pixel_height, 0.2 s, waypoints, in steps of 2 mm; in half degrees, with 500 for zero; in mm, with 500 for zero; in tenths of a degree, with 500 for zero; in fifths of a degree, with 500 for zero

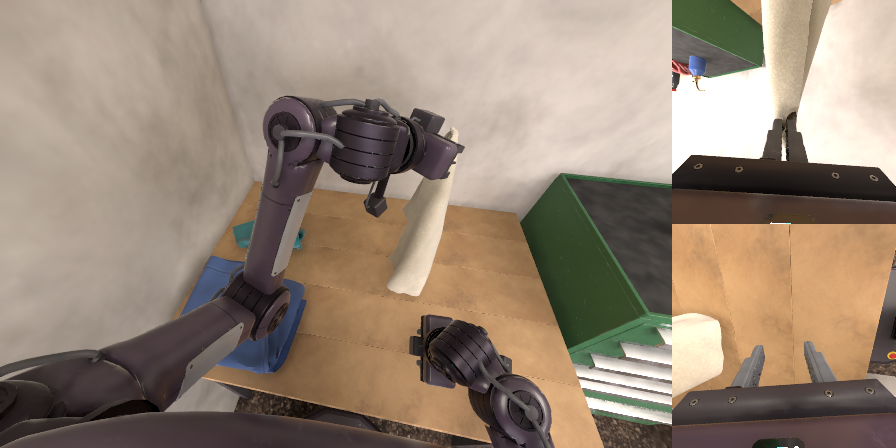R 185 591 165, 4 95 29, -14 30 -94, 50. L 177 236 376, 71 38 60, -65 0 76, 5. Base. Head 9 49. Camera 1475, 0 75 66, 100 0 0

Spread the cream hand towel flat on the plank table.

R422347442500500500500 L443145620500500500495
